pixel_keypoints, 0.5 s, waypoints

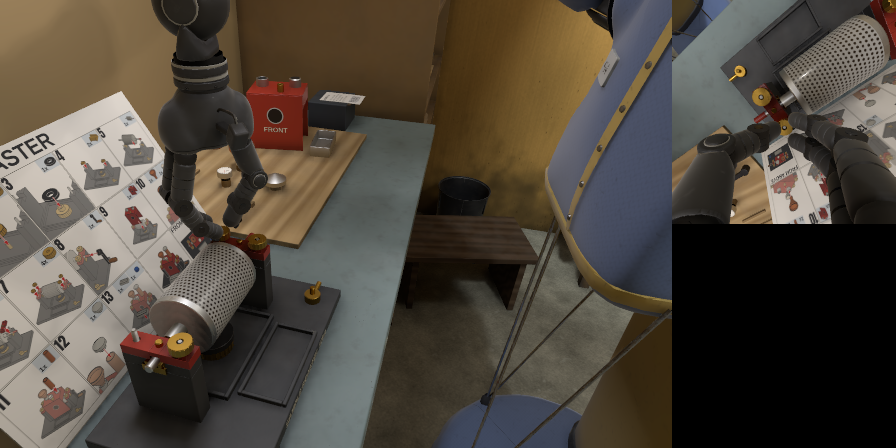R -154 -8 620, -2 83 55, -82 30 -49, 8, tips 0 -15 175, 15 15 177, -15 16 177. Camera 1293, 3 -84 -55

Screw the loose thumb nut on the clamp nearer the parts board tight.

R372360503386475518380499485t500493502i500506501m500505501
